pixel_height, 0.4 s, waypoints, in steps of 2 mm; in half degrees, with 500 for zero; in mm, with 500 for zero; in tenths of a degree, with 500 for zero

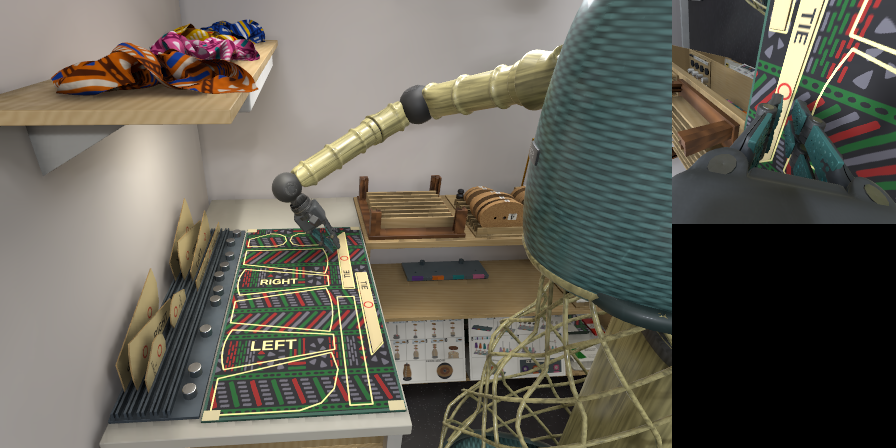R -5 656 1101, 57 82 4, -82 57 -6, 15. Base. Camera 1490, 1 47 88, 100 -1 0

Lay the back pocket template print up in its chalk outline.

R293249432499500522497 B500500500
